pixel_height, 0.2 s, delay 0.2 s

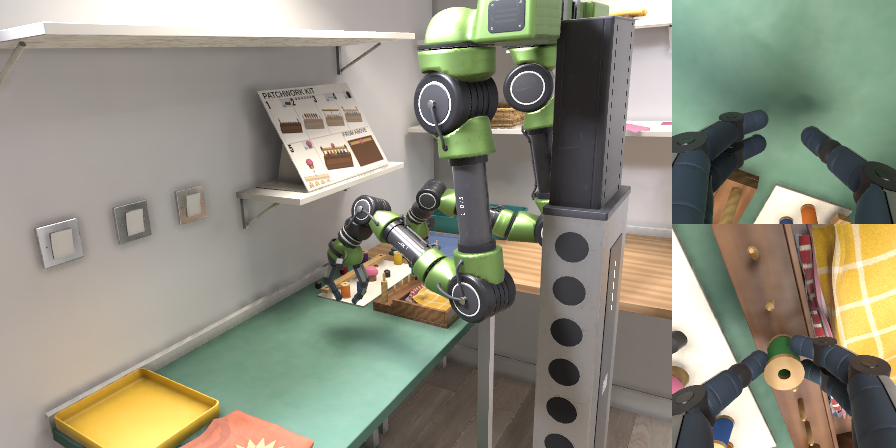R 212 590 1554, 3 100 -2, 68 -4 -73, 19, tips 0 -21 145, 12 13 146, -12 18 146. L -5 557 1271, -1 100 0, -96 -1 27, 27, tips 0 23 146, 12 -21 147, -12 -22 147. Base. Camera 670, -2 28 96, 100 6 0

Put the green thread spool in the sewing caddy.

R416266071500500500485t500507498i500494498m500493498 L346295113500500500499t500500500i500500500m500500500 B500500500
